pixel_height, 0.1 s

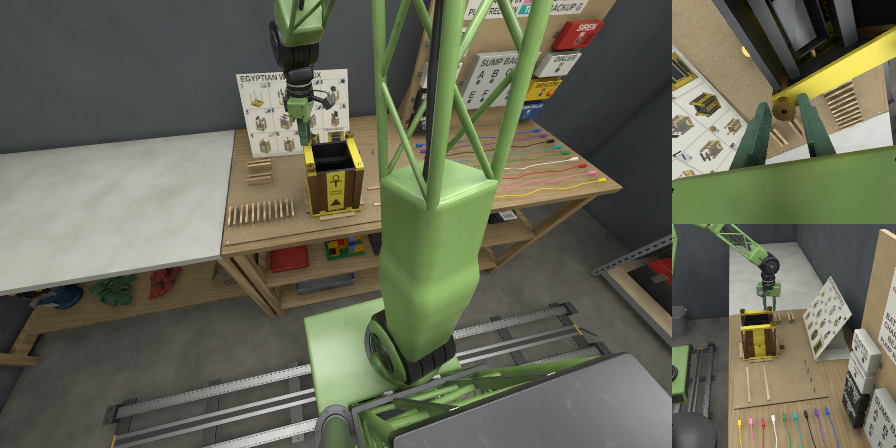R -93 405 617, 0 100 0, -11 0 -99, 35. Camera 599, 0 81 59, 100 0 0

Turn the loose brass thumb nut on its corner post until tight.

R305140194500460500500
